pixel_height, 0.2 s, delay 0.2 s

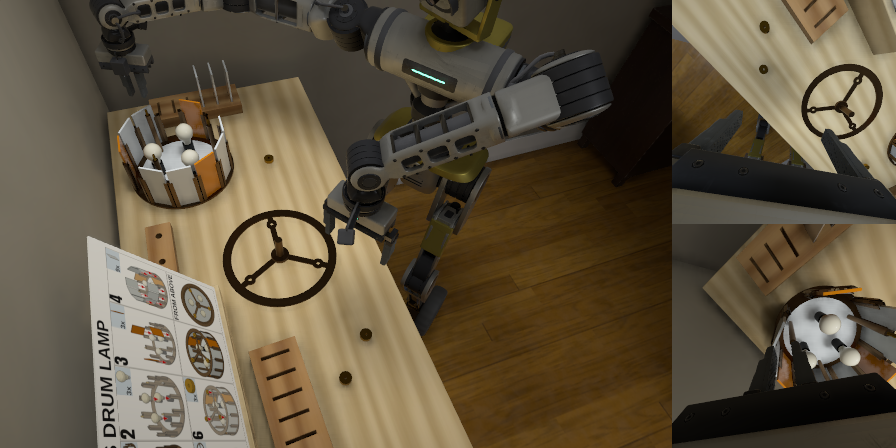R -467 768 942, -2 100 0, 100 2 -8, 22. L 65 722 475, 0 100 0, -84 0 55, 110. Base. Camera 969, 3 81 58, 100 -4 0

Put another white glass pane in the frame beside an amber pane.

R172067203500476498500 L356241247 B500500500
